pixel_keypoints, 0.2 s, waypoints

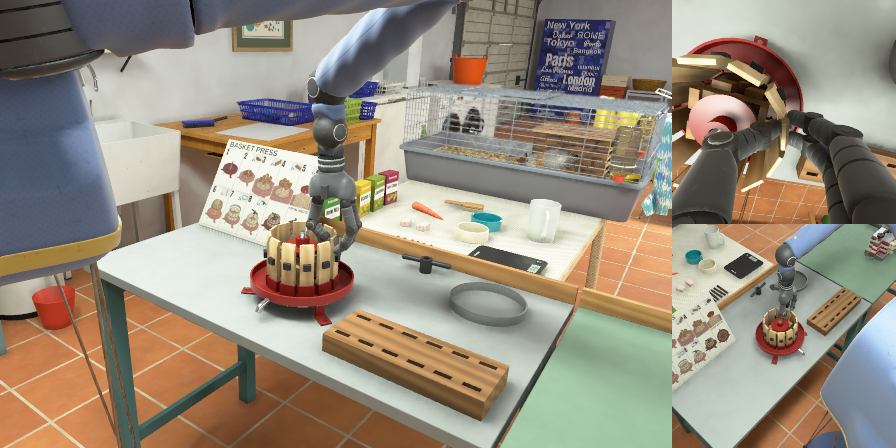R -4 47 1225, 3 95 32, 93 9 -36, 4, tips 0 -13 176, 15 12 178, -15 13 177. Base. Camera 1415, 4 -94 -34

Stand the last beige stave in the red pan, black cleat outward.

R497452498495526498501526500t500499500i500501500m500501500 B500500500
